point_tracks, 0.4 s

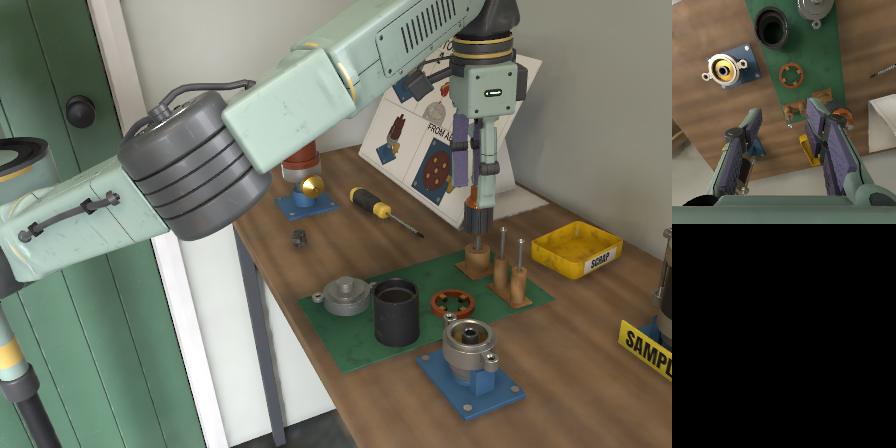R 171 -51 707, 8 88 47, -8 -46 88, 53. Base. Camera 497, -9 -88 -47
0: (480.1, 82.2, 0.651)
1: (486.2, 193.7, 0.675)
2: (468.3, 169.4, 0.739)
base: (0.000, 0.000, 0.000)

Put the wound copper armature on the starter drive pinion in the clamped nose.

0: (483.0, 55.5, 0.724)
1: (488.0, 156.9, 0.749)
2: (472.4, 137.7, 0.813)
